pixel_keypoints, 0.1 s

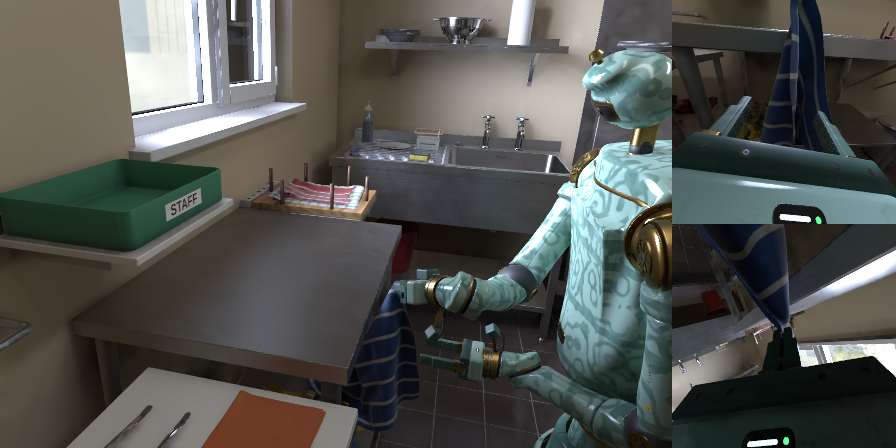R 146 143 1091, -48 4 88, -88 0 -48, 2. L 212 291 1108, -94 -12 31, 32 -15 93, 87. Base. Camera 1413, 3 -94 -34

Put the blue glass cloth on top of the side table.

R598599500568592501558593498 L646711502596685503589711511
